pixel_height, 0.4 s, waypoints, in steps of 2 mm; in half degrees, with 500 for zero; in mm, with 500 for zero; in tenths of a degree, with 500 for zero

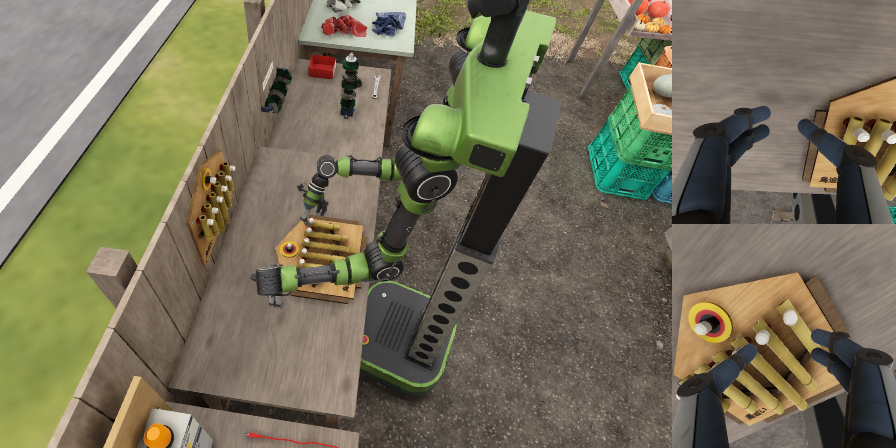R -35 1318 1049, 0 100 -1, 63 1 77, 59, tips 0 -39 145, 12 38 146, -12 38 146. L -140 1312 698, 0 100 0, 16 0 99, 30, tips 0 24 145, 12 -23 147, -12 -23 147. Base. Camera 2225, 3 79 61, 100 -4 0

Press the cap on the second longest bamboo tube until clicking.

R322192456501500500501t500499500i500501500m500501500 L279296456500500500501t500500500i500500500m500500500 B500500500
